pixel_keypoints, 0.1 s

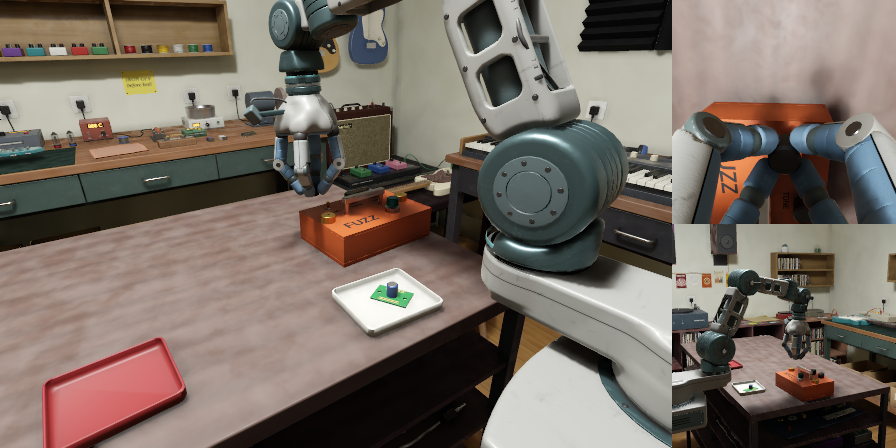R -44 -70 698, 6 93 36, 17 -36 92, 19, tips 0 -19 156, 20 0 157, 0 19 157, -18 0 157. Base. Camera 1222, -3 -91 -41

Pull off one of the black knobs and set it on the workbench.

R446351414451462431455455414t500518491i469500480m501469480r530500481 B500500500
